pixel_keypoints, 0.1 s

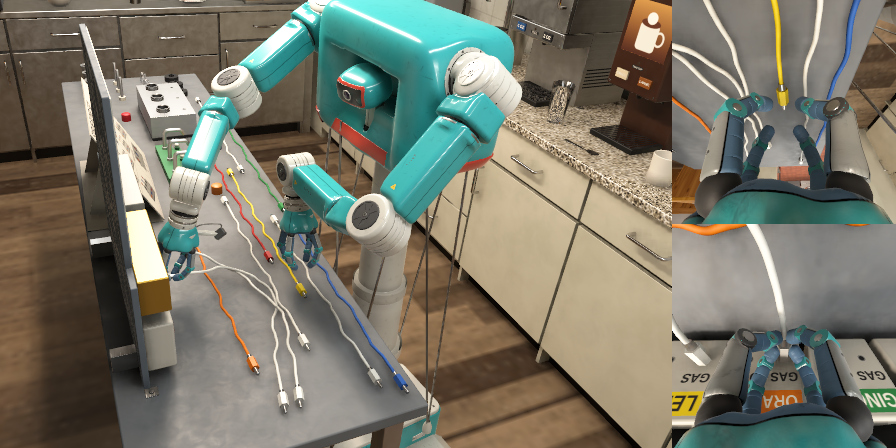R -357 109 1336, -28 87 41, -34 31 -89, 13, tips 0 -10 121, 12 0 122, 0 16 123, -15 0 123. L -81 84 1396, 2 95 31, 44 -29 85, 37, tips 0 25 123, 25 0 123, 0 -25 123, -25 0 123. Base. Camera 881, 6 -85 -52

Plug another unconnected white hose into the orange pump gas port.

R341502497333571493328576501t500523484i467500473m500463471r537500470 L460480500469548498458560502t500500500i499500500m500500500r500500500
